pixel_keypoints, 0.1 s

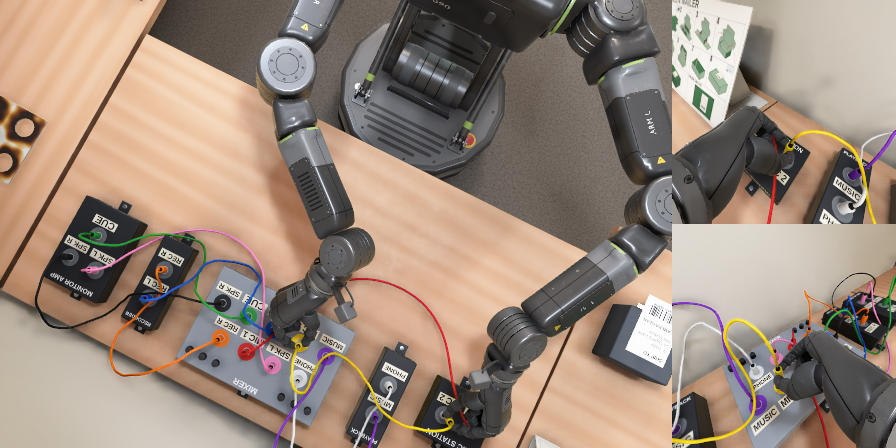R -68 212 1023, 8 74 67, -99 14 -4, 1, tips 15 35 124, 16 58 125, 7 44 65, -10 43 57, -21 42 52. L 209 348 1011, -59 39 71, -47 -88 10, 1, tips 15 -35 124, 16 -58 126, 7 -44 66, -10 -42 59, -21 -41 53. Base. Camera 1150, 1 -11 -99

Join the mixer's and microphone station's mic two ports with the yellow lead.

R453611501465674501457676501t500506498i501494498m500500500r500500500l500500500 L668774501612785501616797501t501493498i501508498m500500500r500500500l500500500 B500500500
